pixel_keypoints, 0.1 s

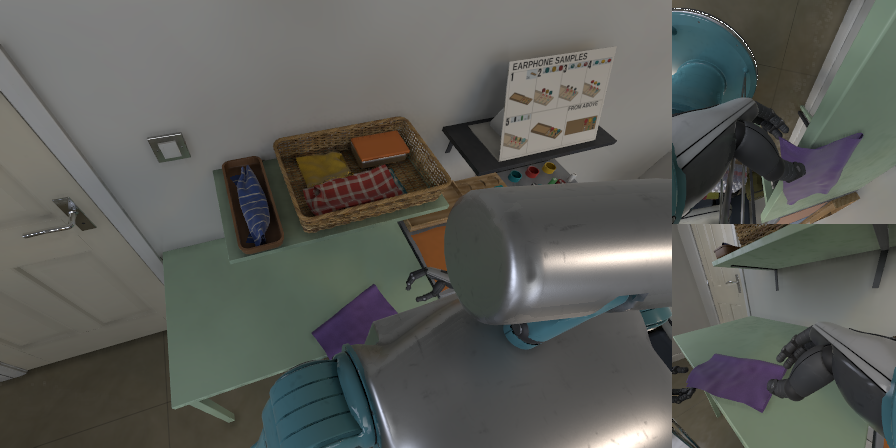R 252 220 1071, -70 65 29, -61 -76 24, 30, tips 15 24 124, 21 70 125, 4 69 125. L -6 439 1052, 25 -78 57, 1 -59 -81, 53, tips 15 -13 124, 21 -81 125, 5 -81 126. Base. Camera 1095, 6 -58 -81

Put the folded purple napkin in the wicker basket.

R606566500581608501573593499t500500500i500499500m500500500 L487765502497699505497707498t500498500i500502500m500503500 B500500500
